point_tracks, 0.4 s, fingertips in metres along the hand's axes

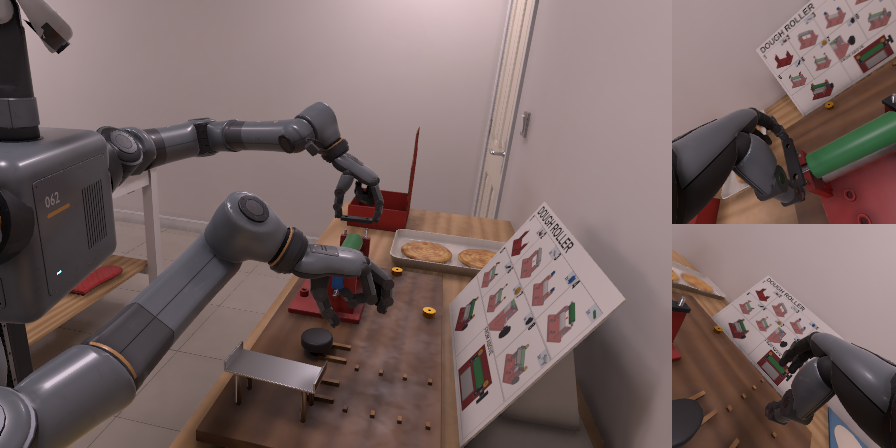R 31 128 708, 31 87 38, 94 -34 3, 56, tips 17 10 123, 27 83 125, 6 83 125, -13 41 67. L 51 -24 1055, -5 94 33, -99 -8 8, 46, tips 16 -3 124, 27 -86 125, 6 -45 65, -13 -42 58. Camera 509, 7 -94 -33
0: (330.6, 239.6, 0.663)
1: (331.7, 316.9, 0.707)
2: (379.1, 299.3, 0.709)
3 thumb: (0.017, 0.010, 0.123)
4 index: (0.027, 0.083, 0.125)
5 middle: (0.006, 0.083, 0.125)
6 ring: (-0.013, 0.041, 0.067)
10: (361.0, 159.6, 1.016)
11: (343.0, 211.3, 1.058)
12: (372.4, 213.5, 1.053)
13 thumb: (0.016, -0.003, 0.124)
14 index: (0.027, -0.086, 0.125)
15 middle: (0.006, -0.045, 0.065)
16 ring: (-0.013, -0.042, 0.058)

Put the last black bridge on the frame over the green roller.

0: (331.1, 239.9, 0.663)
1: (332.2, 317.2, 0.707)
2: (379.5, 299.5, 0.709)
3 thumb: (0.017, 0.011, 0.124)
10: (360.8, 162.6, 1.020)
11: (345.2, 214.0, 1.061)
12: (367.8, 216.0, 1.058)
13 thumb: (0.017, -0.010, 0.124)
14 index: (0.026, -0.079, 0.125)
